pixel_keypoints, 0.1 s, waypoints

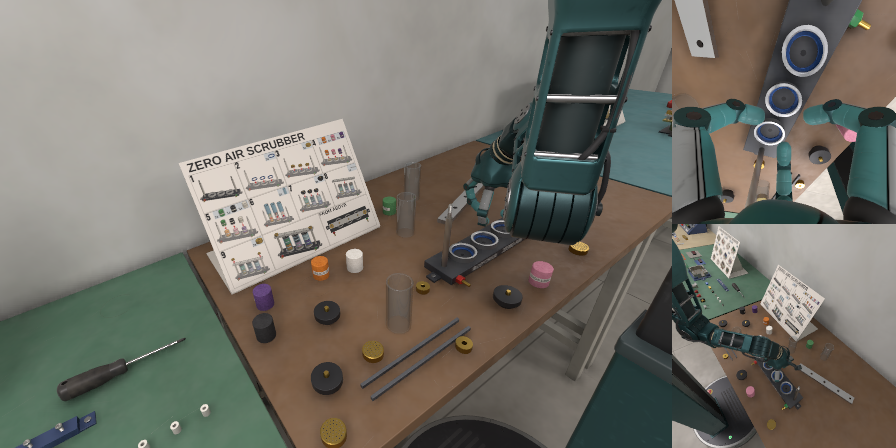R 343 -15 809, 8 84 54, 43 46 -78, 48, tips 0 -32 136, 28 16 136, -28 16 136. Base. Camera 1336, -8 -84 -53

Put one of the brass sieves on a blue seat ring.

R658380459637449463661468461t500501500i500500500m500500500 B500500500
